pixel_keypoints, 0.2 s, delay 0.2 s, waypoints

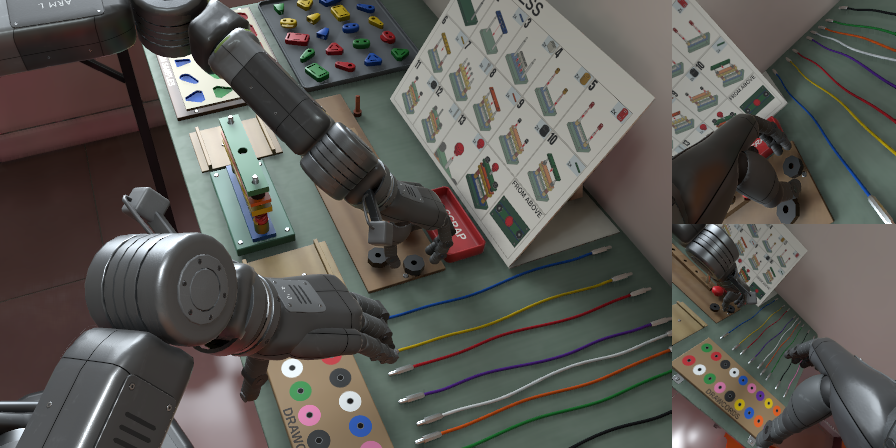R -23 121 616, 1 67 74, 86 -38 33, 96, tips 15 -12 123, 21 106 124, 4 106 125, -13 107 122, -28 104 102. L 110 45 963, 1 67 74, -96 21 -18, 40, tips 15 -19 125, 24 -74 126, 6 -75 125, -10 -40 66, -21 -39 60. Camera 784, -1 -67 -74

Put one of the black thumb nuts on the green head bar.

R468577500415742501528657501 L583468513558562512595548511t500501500i500500500m500500500r500499499l500500500
